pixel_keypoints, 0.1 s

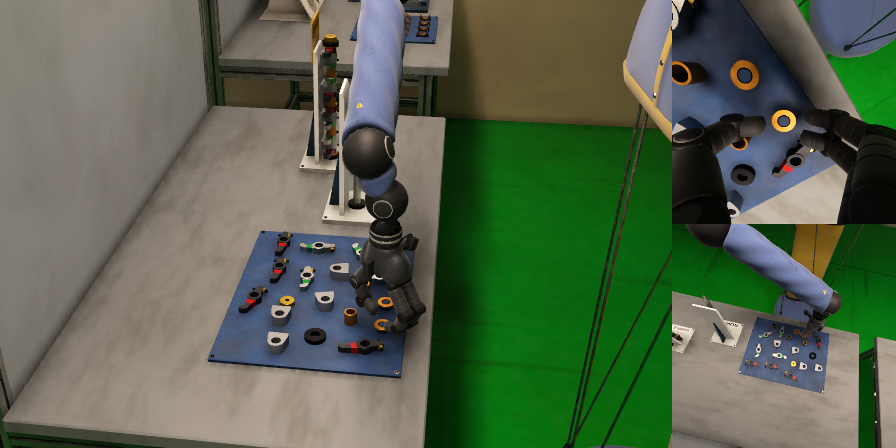R 92 184 1653, 1 86 51, 65 38 -65, 42, tips 0 -33 159, 15 32 160, -15 31 160. Base. Camera 1022, 0 -86 -51

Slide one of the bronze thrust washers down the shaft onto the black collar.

R548569503535635504558658502t500500500i500500500m500500500 B500500500
